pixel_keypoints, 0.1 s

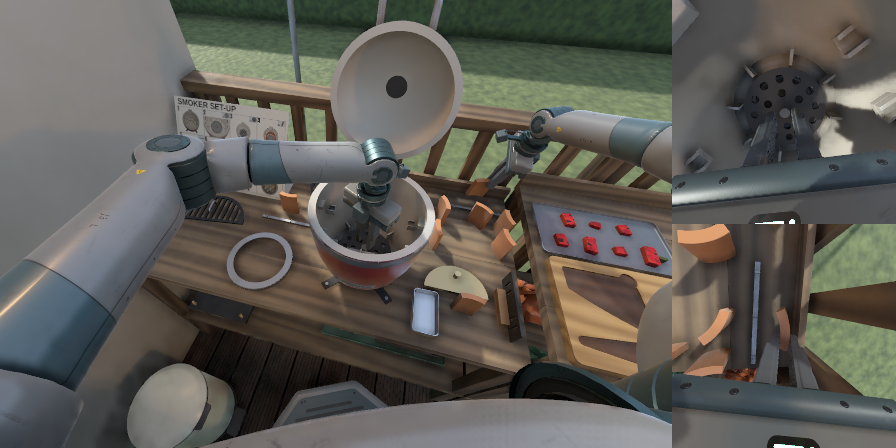R 512 -138 883, -4 41 91, 33 -86 40, 14. L 78 43 708, 0 61 79, 71 56 -44, 24. Base. Head -9 52. Camera 722, 0 -61 -79

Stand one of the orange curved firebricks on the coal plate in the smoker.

R683388406658431419658424414 L532441404533503415521486420 B500500500 E501500
